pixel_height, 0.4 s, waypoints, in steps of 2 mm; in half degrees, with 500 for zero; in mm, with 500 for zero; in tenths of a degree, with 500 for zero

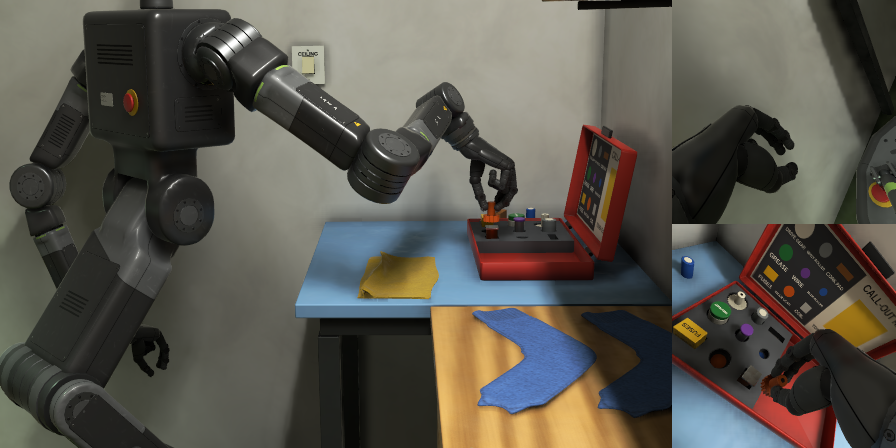R 296 372 1812, 0 100 -1, 100 0 4, 8, tips 15 32 124, 24 55 126, 6 56 125, -10 43 56, -22 42 51. L -434 786 2050, 18 96 21, -63 28 -72, 16, tips 15 -31 124, 23 -62 125, 7 -63 125, -10 -40 66, -21 -39 59. Base. Camera 1274, -1 22 98, 100 2 0

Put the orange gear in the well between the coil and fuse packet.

R489204441501493500492t502508498i498494498m500497498r500500500l501499501 L155366244500500500501t500500501i500500499m500499500r500500500l500500500 B500500500
